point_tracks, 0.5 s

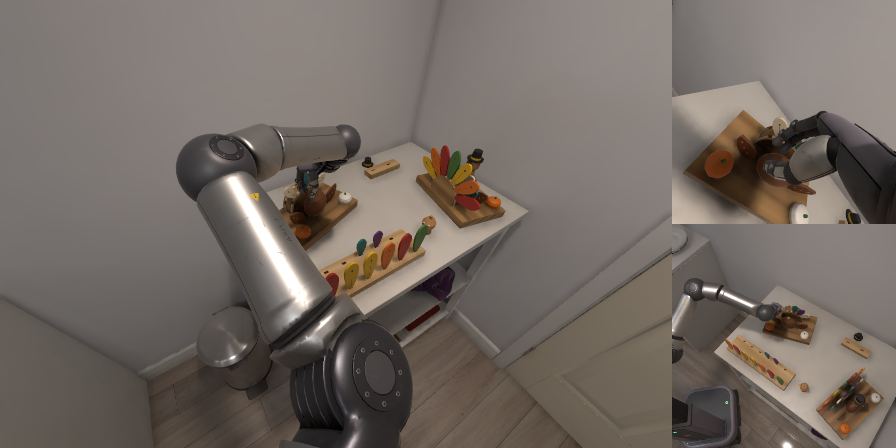R -76 -85 703, -9 74 67, -70 -52 48, 19, tips 12 23 105, 20 55 106, 5 55 105, -9 34 55. Base. Head -78 45. Camera 1455, 0 -71 -71
0: (307.6, 149.8, 0.623)
1: (311.4, 194.6, 0.694)
2: (302.0, 187.9, 0.713)
3: (0.012, 0.023, 0.105)
4: (0.020, 0.055, 0.106)
5: (0.005, 0.055, 0.105)
6: (-0.009, 0.034, 0.055)
base: (0.000, 0.000, 0.000)
head: (-1.357, 0.785)

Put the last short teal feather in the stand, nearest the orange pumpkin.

0: (367.3, 172.7, 0.611)
1: (353.2, 219.4, 0.657)
2: (343.8, 210.7, 0.679)
4: (0.020, 0.055, 0.105)
